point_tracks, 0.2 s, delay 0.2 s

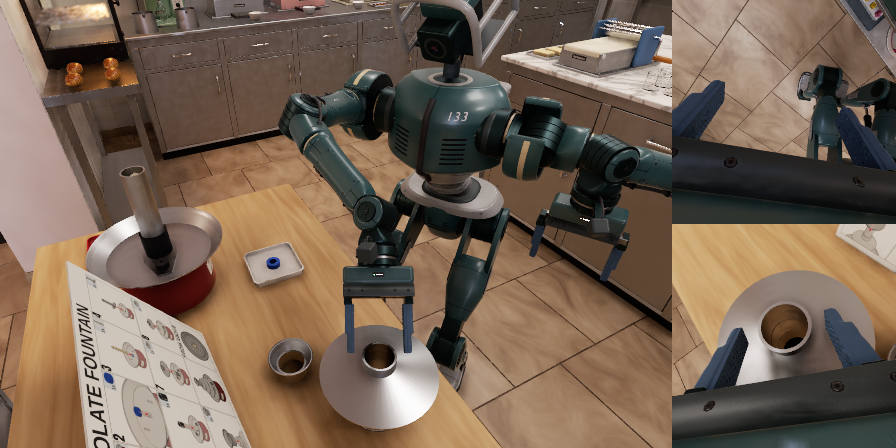R 67 188 657, 0 97 -24, -100 1 4, 76. L 429 67 776, 2 81 58, -83 -31 47, 110. Base. Camera 668, -2 -81 -58
0: (376.3, 267.3, 0.686)
1: (409.2, 344.0, 0.655)
2: (347.2, 344.0, 0.658)
10: (589.4, 205.0, 0.707)
11: (531.0, 247.6, 0.807)
12: (607.7, 272.7, 0.746)
base: (0.000, 0.000, 0.000)

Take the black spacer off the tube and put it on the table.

0: (372.6, 230.7, 0.720)
1: (392.7, 305.5, 0.683)
2: (334.6, 297.3, 0.701)
10: (589.2, 204.6, 0.707)
11: (530.9, 247.4, 0.807)
12: (607.6, 272.4, 0.746)
